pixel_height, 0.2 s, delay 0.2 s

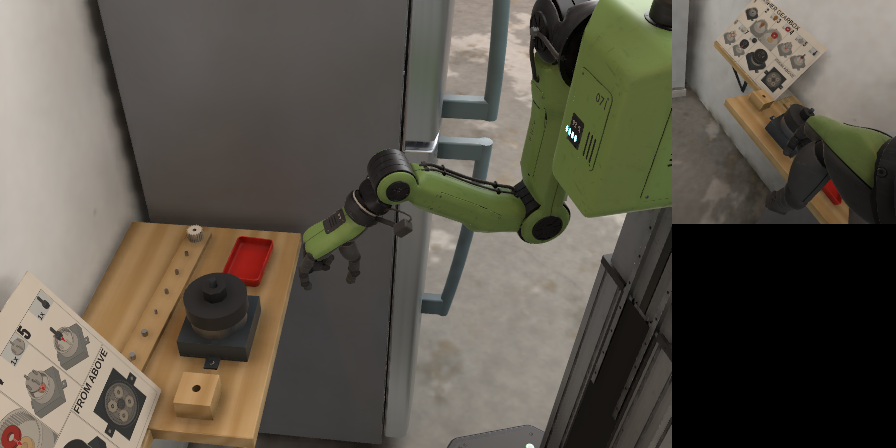R -20 833 828, -1 100 2, -98 0 -21, 39, tips 15 9 124, 16 83 125, 6 44 74, -10 40 66. Camera 951, -1 65 76, 100 1 0

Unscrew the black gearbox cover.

R258269152502500502496t500503500i500499500m501500500r500500500
